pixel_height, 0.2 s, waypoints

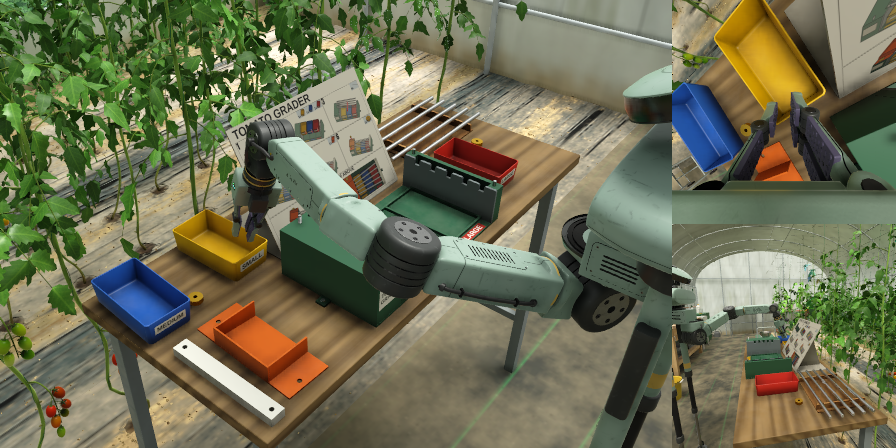R -184 843 1136, -29 94 19, 94 23 26, 16. Base. Camera 957, 0 59 81, 100 0 0

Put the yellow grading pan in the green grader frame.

R244228112492518498500 B500500500
